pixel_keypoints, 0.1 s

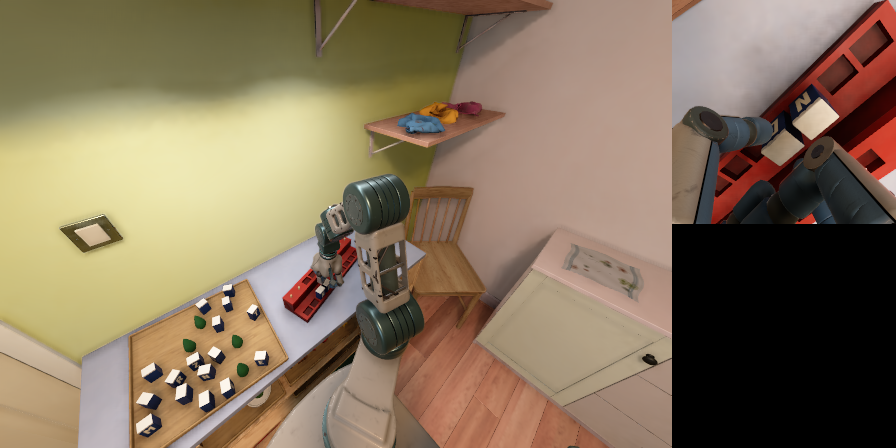R -37 217 856, -7 74 67, -83 -42 38, 32, tips 0 -26 157, -23 0 98, 0 24 157, -21 0 125. Base. Camera 1575, 0 -78 -62

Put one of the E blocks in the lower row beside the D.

R486555463489590467481581466t500500500i500500500m500500500r500500500 B500500500
